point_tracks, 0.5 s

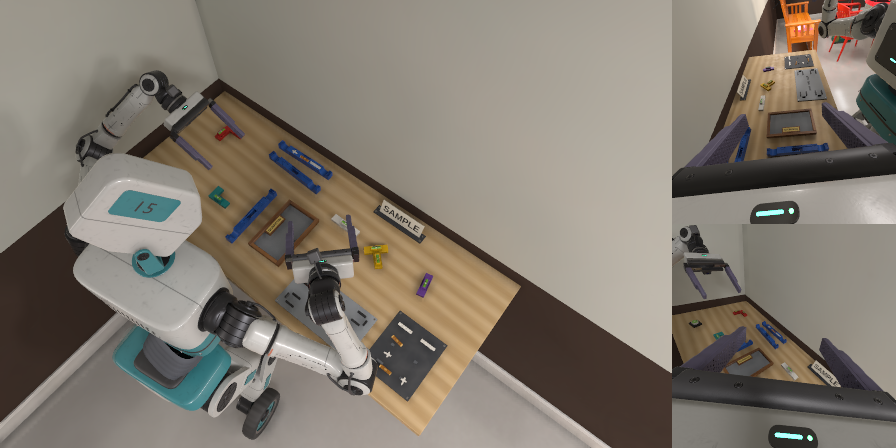R -39 1 1187, -7 -64 77, 99 -11 0, 128. L -320 -214 1418, 71 68 19, -58 71 -40, 128. Base. Camera 1439, -2 -48 -88
0: (321.5, 258.3, 1.096)
1: (288.2, 227.0, 1.187)
2: (349.5, 220.1, 1.188)
10: (191.4, 118.0, 1.395)
11: (205.8, 165.5, 1.388)
12: (240.2, 131.7, 1.448)
base: (0.000, 0.000, 0.000)

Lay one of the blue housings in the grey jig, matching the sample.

0: (320.0, 233.4, 1.180)
1: (298.3, 209.1, 1.273)
2: (325.6, 202.5, 1.278)
10: (191.4, 118.1, 1.395)
11: (205.8, 165.5, 1.389)
12: (240.2, 131.7, 1.448)
